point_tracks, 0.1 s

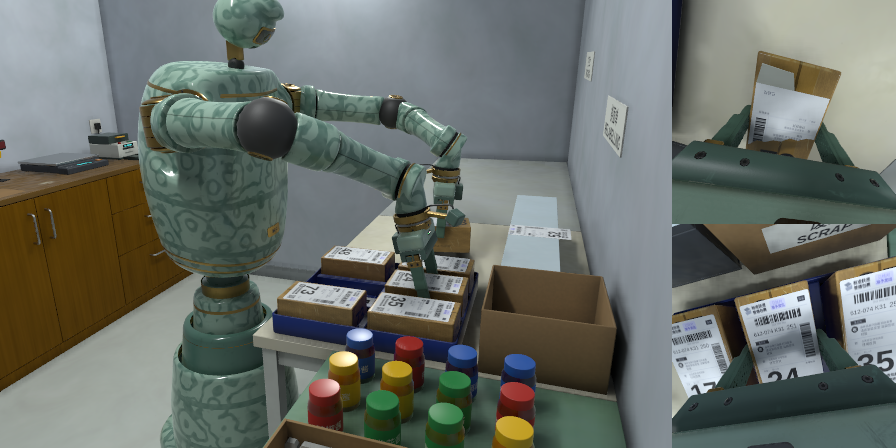R 178 120 991, 25 94 21, -36 30 -89, 82. L 261 8 1304, -4 95 31, 17 -30 94, 82. Base. Camera 475, -2 -95 -30
0: (414.0, 226.5, 0.965)
1: (432.9, 275.4, 1.036)
2: (422.4, 296.8, 0.946)
10: (443.7, 179.6, 1.266)
11: (438.4, 220.0, 1.351)
12: (439.2, 232.5, 1.256)
base: (0.000, 0.000, 0.000)

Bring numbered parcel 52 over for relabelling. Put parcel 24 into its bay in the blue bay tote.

0: (412.9, 226.5, 0.965)
1: (432.9, 273.7, 1.042)
2: (420.8, 298.5, 0.939)
10: (431.8, 184.2, 1.234)
11: (426.8, 225.9, 1.317)
12: (427.9, 238.3, 1.225)
